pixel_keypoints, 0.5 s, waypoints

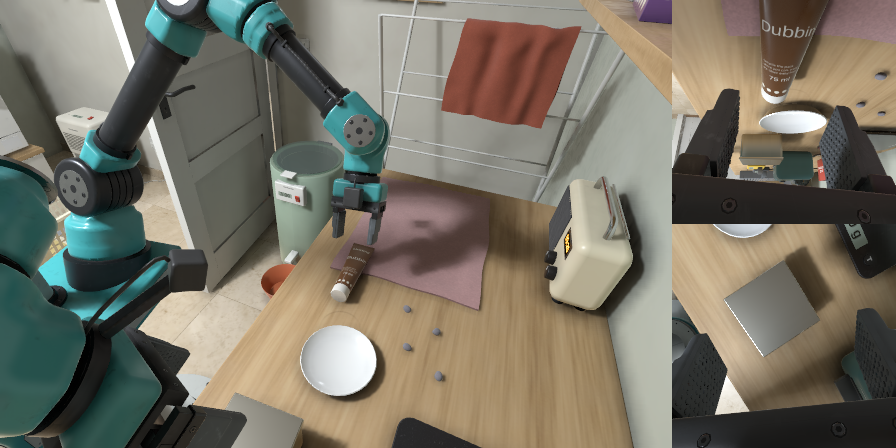R -128 154 312, 46 50 73, 71 28 -64, 94. L 38 20 689, -10 98 20, 92 17 -36, 60. Camera 540, 1 -78 -62

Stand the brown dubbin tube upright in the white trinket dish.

R213719500 L518486530529580529492567524
